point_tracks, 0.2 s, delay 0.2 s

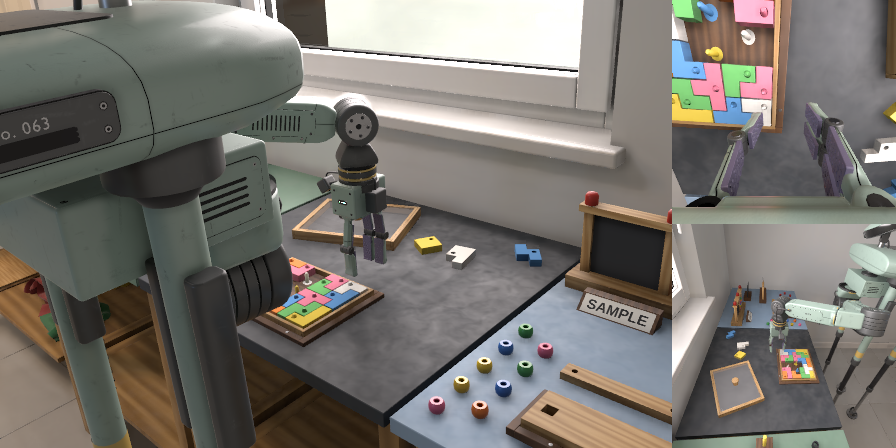R 47 61 1171, 7 92 39, 65 -34 67, 53. Base. Camera 590, -8 -91 -40
0: (357.9, 193.6, 1.124)
1: (348.7, 266.0, 1.146)
2: (375.0, 250.1, 1.196)
base: (0.000, 0.000, 0.000)

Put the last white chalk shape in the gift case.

0: (405.9, 180.9, 1.163)
1: (397.5, 251.4, 1.184)
2: (419.2, 235.8, 1.236)
